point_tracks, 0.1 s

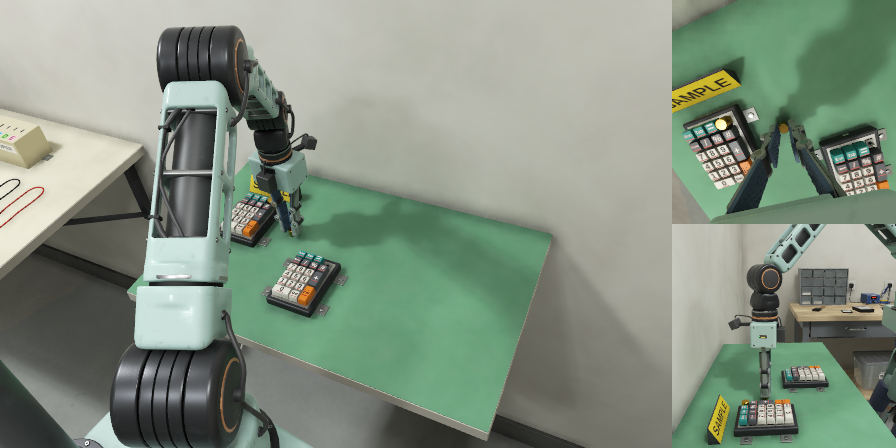R -96 0 1204, 10 72 69, 84 31 -44, 17. Base. Camera 847, -10 -72 -69
0: (280.3, 179.3, 1.121)
1: (282.6, 220.4, 1.212)
2: (296.6, 225.8, 1.196)
base: (0.000, 0.000, 0.000)

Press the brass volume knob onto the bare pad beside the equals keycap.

0: (280.5, 179.2, 1.120)
1: (283.3, 220.5, 1.211)
2: (296.3, 225.5, 1.196)
